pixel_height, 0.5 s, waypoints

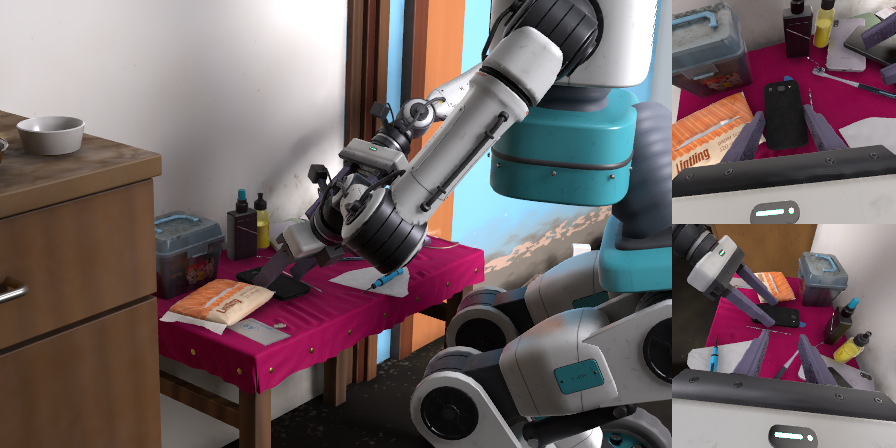R -6 618 1847, -62 57 -54, -66 0 75, 50. L -79 684 1731, -47 71 53, 74 0 67, 68. Base. Camera 706, 1 32 95, 100 -2 0

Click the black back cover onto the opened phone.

R324217087 L278278017500500500490 B500500500
